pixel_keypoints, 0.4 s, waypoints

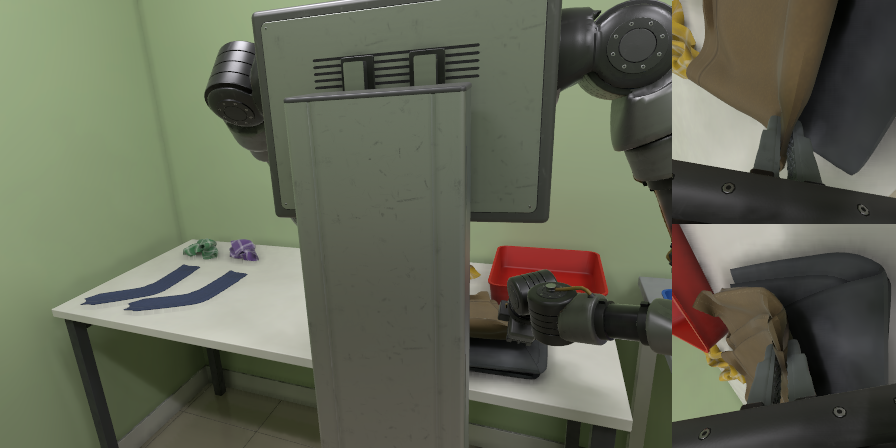R 392 231 1020, 16 52 84, -27 84 -46, 8. L 207 229 1081, 26 53 81, -18 85 -50, 8. Base. Camera 636, -8 -95 -30

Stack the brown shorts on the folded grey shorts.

R686649489677671488676685491 L580637490586672492587659489 B500500499
